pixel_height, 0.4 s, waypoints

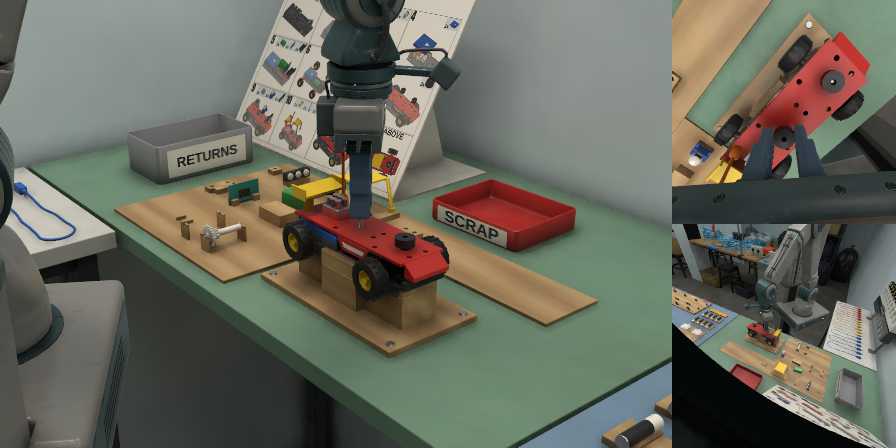R 23 366 926, 0 100 0, -9 0 -100, 20. Base. Camera 476, 0 39 92, 100 1 0

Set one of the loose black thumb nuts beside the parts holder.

R368204124500545500480 B500500500
